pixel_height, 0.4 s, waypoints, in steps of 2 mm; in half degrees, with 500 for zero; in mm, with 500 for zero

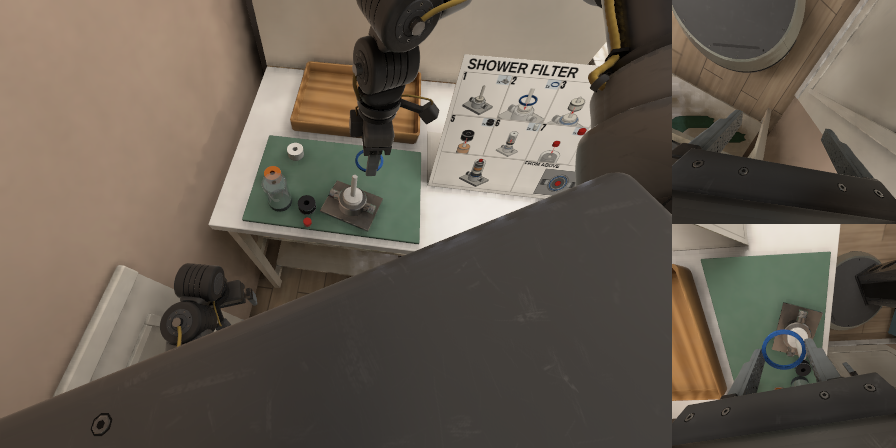R 70 467 379, 0 100 0, 4 0 -100, 56. L -279 773 133, -3 100 -5, -97 -4 -22, 110. Camera 1438, 0 90 44, 100 0 0

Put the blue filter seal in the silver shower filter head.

R356167485500484501492 L230305333500500500500
